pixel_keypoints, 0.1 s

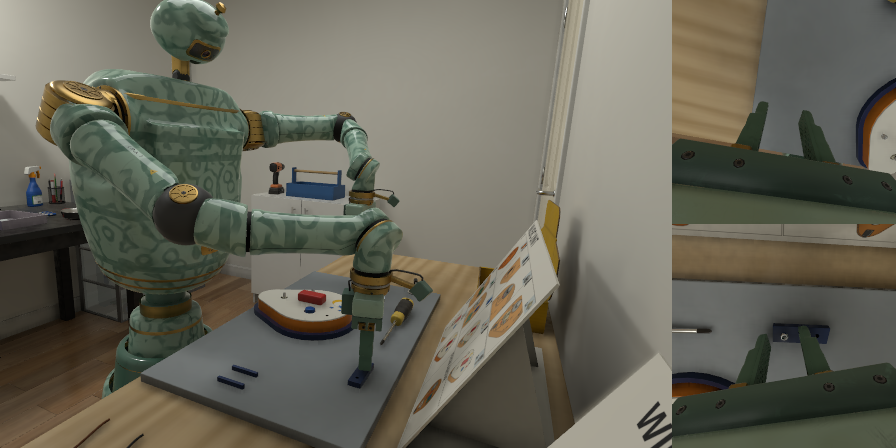R 51 224 669, -4 98 19, -14 18 -97, 35. L 63 62 1067, -4 98 20, -40 16 -90, 38. Base. Camera 1150, 4 -98 -19

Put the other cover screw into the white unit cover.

R532599504530687502528711502 B500500500
